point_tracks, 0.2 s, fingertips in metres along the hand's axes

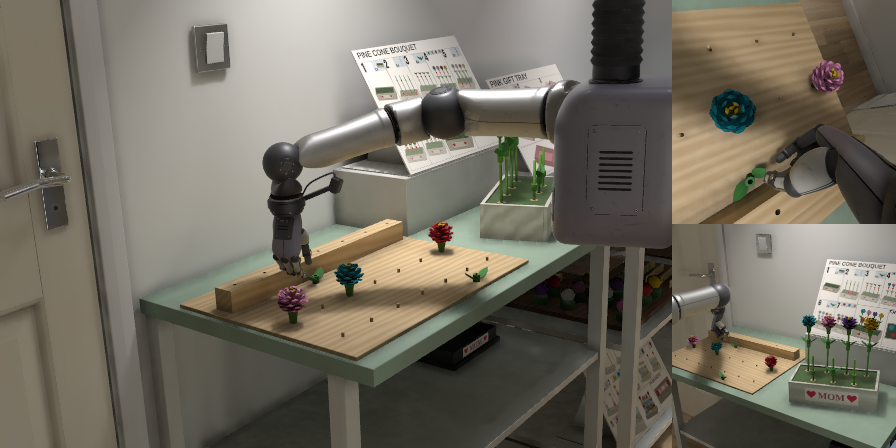R -55 76 1560, 28 58 77, -27 82 -51, 7, tips 13 25 105, 13 54 106, 6 36 62, -8 34 56. Base. Camera 1311, -5 -96 -27
0: (282.4, 227.4, 1.468)
1: (306.5, 259.3, 1.567)
2: (302.2, 271.9, 1.553)
3 thumb: (0.013, 0.025, 0.105)
4 index: (0.013, 0.054, 0.106)
5 middle: (0.006, 0.036, 0.062)
6 ring: (-0.008, 0.034, 0.056)
base: (0.000, 0.000, 0.000)

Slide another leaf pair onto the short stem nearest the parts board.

0: (282.6, 227.9, 1.470)
1: (306.6, 259.6, 1.569)
2: (302.3, 272.2, 1.556)
4 index: (0.013, 0.054, 0.105)
